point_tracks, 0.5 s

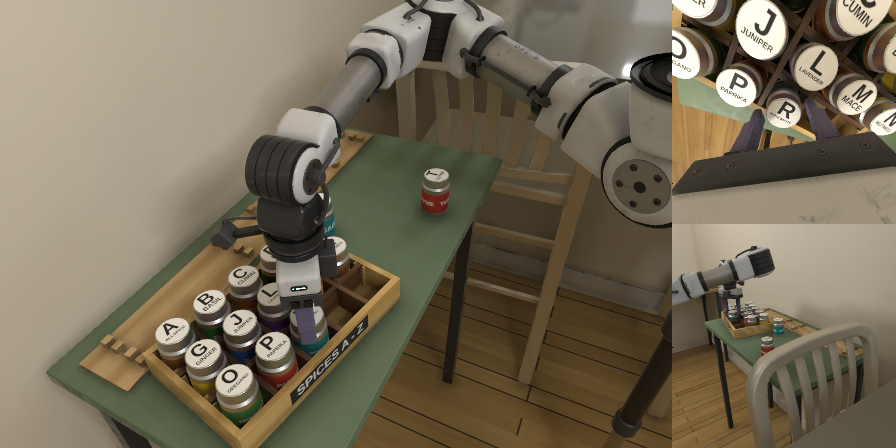R -38 119 655, 7 78 62, -9 -61 78, 58. Base. Camera 585, -7 -78 -62
0: (295.2, 244.6, 0.581)
1: (307.4, 337.5, 0.624)
2: (304.7, 292.2, 0.686)
base: (0.000, 0.000, 0.000)

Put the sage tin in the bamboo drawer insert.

0: (293.9, 228.4, 0.573)
1: (306.2, 323.6, 0.617)
2: (303.7, 279.1, 0.678)
